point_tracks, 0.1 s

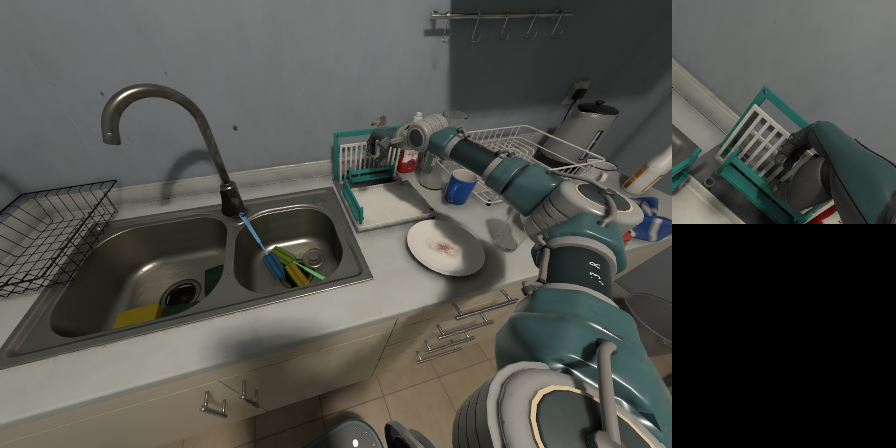R 125 -222 735, -18 41 89, -41 -86 31, 18, tips 15 30 125, 23 63 125, 6 64 125, -10 40 66, -22 39 59. Base. Head -25 44. Camera 1349, 0 -72 -70
0: (387.6, 126.2, 0.628)
1: (375.9, 159.7, 0.729)
2: (370.5, 150.9, 0.741)
3: (0.015, 0.030, 0.125)
4: (0.023, 0.063, 0.125)
5: (0.006, 0.064, 0.125)
6: (-0.010, 0.040, 0.066)
7: (-0.022, 0.039, 0.059)
base: (0.000, 0.000, 0.000)
head: (-0.437, 0.767)

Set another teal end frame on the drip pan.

0: (387.6, 126.8, 0.638)
1: (377.1, 158.9, 0.742)
2: (373.3, 149.6, 0.754)
7: (-0.021, 0.038, 0.059)
